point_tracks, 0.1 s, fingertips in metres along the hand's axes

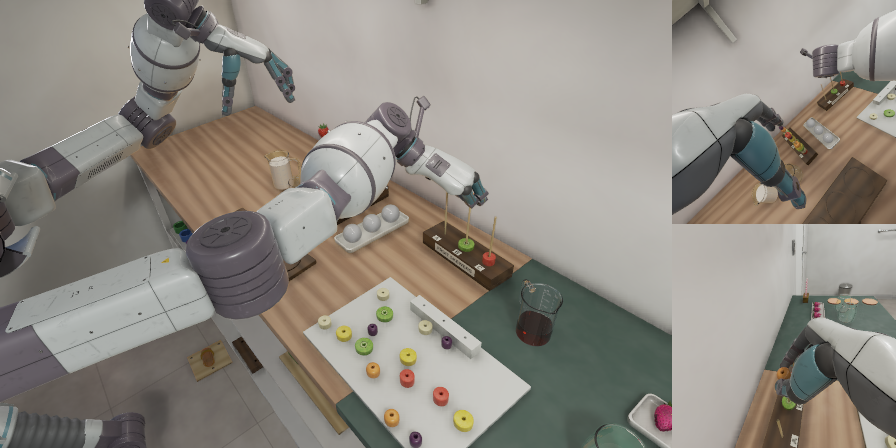R 297 -61 978, 55 41 73, 54 48 -69, 7, tips 20 39 152, 24 78 154, 9 54 81. L -174 -274 990, 11 79 60, -94 28 -19, 119, tips 21 14 152, 30 -130 154, 6 -130 154. Base. Camera 756, -11 -79 -60
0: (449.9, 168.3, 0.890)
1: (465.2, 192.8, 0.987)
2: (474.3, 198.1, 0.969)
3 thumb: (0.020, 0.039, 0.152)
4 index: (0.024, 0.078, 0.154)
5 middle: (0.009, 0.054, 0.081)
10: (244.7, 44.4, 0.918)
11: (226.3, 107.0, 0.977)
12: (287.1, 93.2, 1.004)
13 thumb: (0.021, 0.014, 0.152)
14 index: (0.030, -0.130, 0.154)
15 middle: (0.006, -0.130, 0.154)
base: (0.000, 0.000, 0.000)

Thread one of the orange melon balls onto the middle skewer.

0: (446.5, 172.1, 0.890)
1: (465.5, 193.8, 0.984)
2: (472.4, 197.9, 0.970)
3 thumb: (0.025, 0.061, 0.145)
4 index: (0.027, 0.057, 0.147)
5 middle: (0.009, 0.055, 0.080)
10: (244.8, 44.4, 0.918)
11: (226.3, 107.0, 0.977)
12: (287.1, 93.2, 1.004)
